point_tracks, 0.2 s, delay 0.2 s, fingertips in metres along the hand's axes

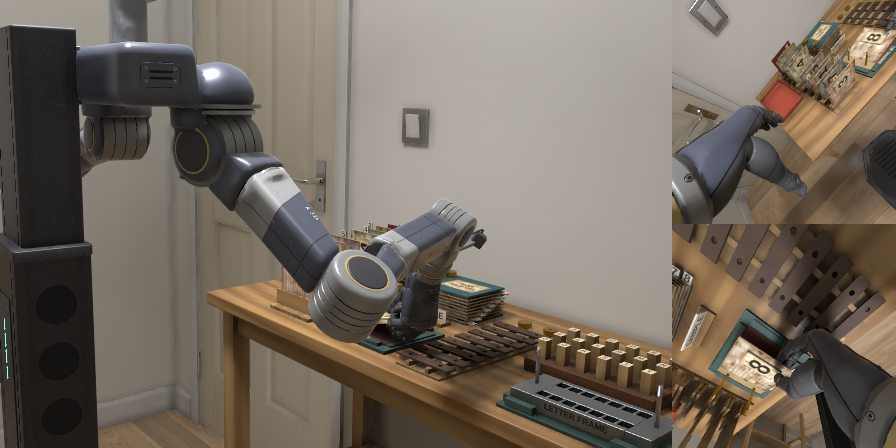R 104 165 1329, -57 27 77, 26 95 -15, 13, tips 15 36 123, 24 64 126, 6 63 126, -9 35 67, -21 39 54. L -269 -103 1592, -12 99 10, -92 -7 -39, 96, tips 15 12 123, 21 -106 124, 4 -106 125, -13 -107 122, -28 -104 102. Base. Camera 443, 2 -98 -18
0: (438.1, 301.7, 1.236)
1: (390.5, 305.7, 1.331)
2: (395.4, 323.3, 1.326)
3 thumb: (0.015, 0.036, 0.123)
4 index: (0.024, 0.064, 0.126)
5 middle: (0.006, 0.063, 0.126)
6 ring: (-0.009, 0.035, 0.067)
7 little: (-0.021, 0.039, 0.054)
10: (215.8, 119.7, 1.580)
11: (183.4, 172.8, 1.570)
12: (236.4, 177.8, 1.615)
13 thumb: (0.015, 0.012, 0.123)
14 index: (0.021, -0.106, 0.124)
15 middle: (0.004, -0.106, 0.125)
16 ring: (-0.013, -0.107, 0.122)
17 little: (-0.028, -0.104, 0.102)
base: (0.000, 0.000, 0.000)

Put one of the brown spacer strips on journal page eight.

0: (446.0, 298.3, 1.221)
1: (396.5, 304.7, 1.316)
2: (406.6, 330.9, 1.306)
3 thumb: (0.015, 0.026, 0.124)
4 index: (0.024, 0.069, 0.126)
5 middle: (0.006, 0.069, 0.125)
6 ring: (-0.010, 0.039, 0.066)
7 little: (-0.021, 0.039, 0.059)
10: (215.8, 119.6, 1.580)
11: (183.4, 172.8, 1.570)
12: (236.3, 177.8, 1.614)
